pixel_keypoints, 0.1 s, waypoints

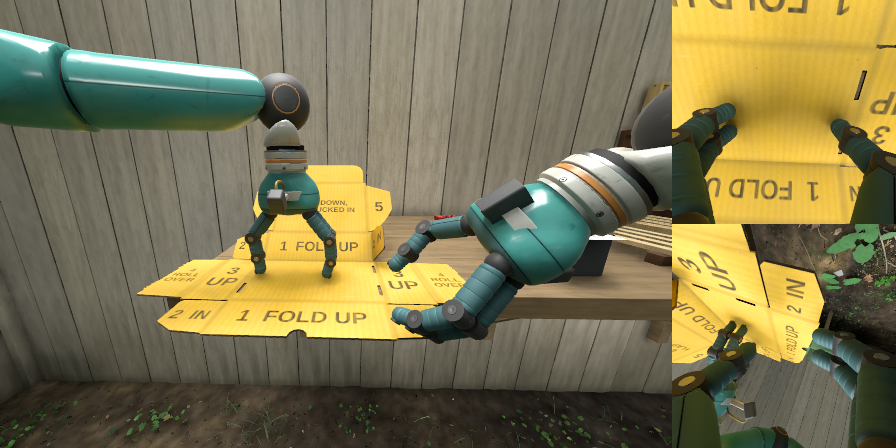R 76 68 244, -69 56 47, -3 62 -79, 54, tips 0 -36 145, 12 35 147, -12 35 147. L -68 67 362, 1 96 27, -100 0 5, 92, tips 0 55 146, 12 -54 147, -12 -55 147. Base. Head 3 14. Camera 173, 0 -97 -24

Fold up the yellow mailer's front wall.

R627596511521608525524716533t500499500i500501500m500501500 L453467518422574512493575512t500501500i500499500m500500500 B500500500 E502500
